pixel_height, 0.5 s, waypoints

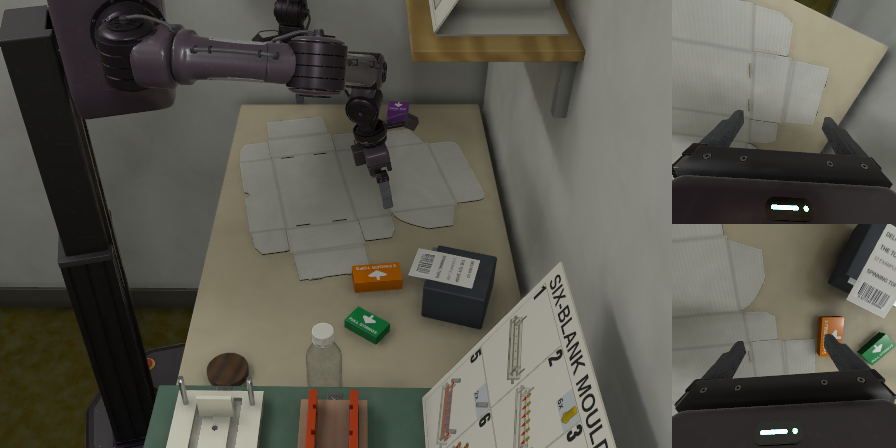R 80 1008 1349, 18 98 0, 17 -4 -98, 110. L -124 1011 1791, 0 100 0, -24 0 97, 110. Base. Camera 1174, -1 64 77, 100 2 0

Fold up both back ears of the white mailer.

R380217078500500500500 L296114076500500500500 B500500500
